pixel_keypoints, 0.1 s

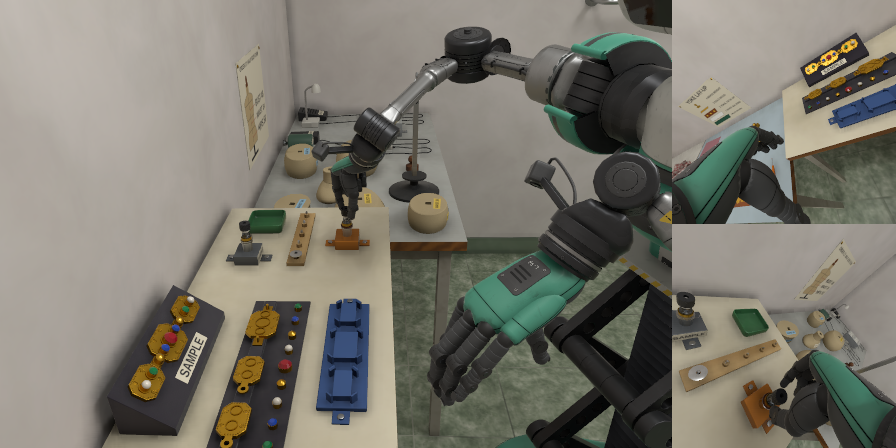R 22 -32 1091, 4 88 47, -42 -41 81, 17, tips 16 25 124, 15 69 126, 6 44 69, -10 41 61, -22 39 55. L 161 147 551, 4 88 47, 97 -15 19, 96, tips 15 12 123, 21 -106 124, 4 -106 125, -12 -107 122, -28 -104 102. Base. Camera 1388, -5 -88 -47

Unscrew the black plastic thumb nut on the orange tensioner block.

R507394498509481500510471498t500500500i500499500m500500501r500498503l501499503 L664564500 B500500500
